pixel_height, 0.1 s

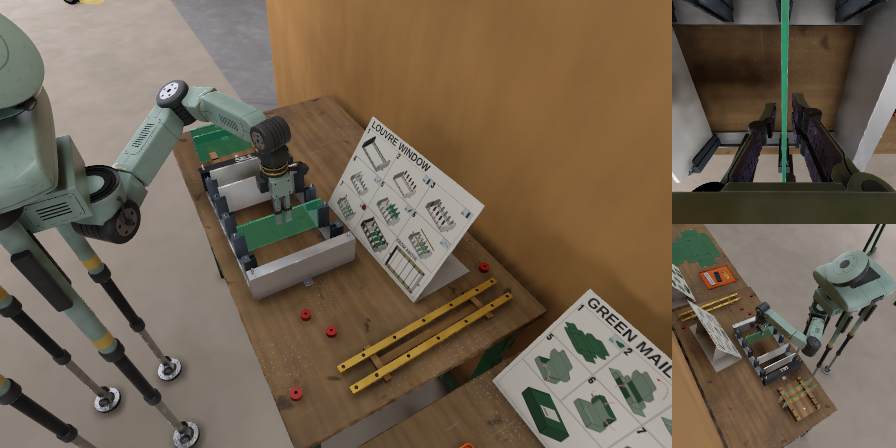R -145 761 764, 0 100 -1, 46 -1 -89, 20. Base. Camera 871, 0 72 69, 100 0 0

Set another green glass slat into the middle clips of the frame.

R280212113500500500500 B500500500
